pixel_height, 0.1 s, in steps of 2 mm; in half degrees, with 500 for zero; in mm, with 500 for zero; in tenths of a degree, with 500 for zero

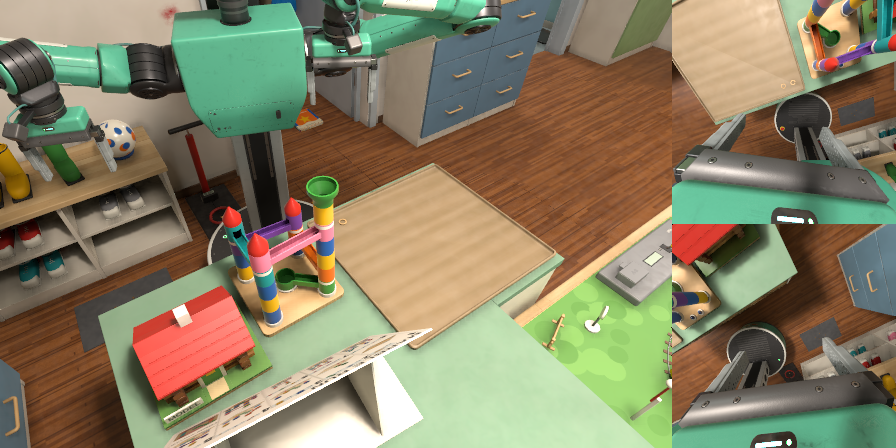R -514 490 640, 0 100 0, -97 0 -23, 110. L 6 421 786, 0 100 1, -100 0 -5, 109. Base. Camera 1561, -1 71 70, 100 1 0

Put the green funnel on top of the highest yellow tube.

done
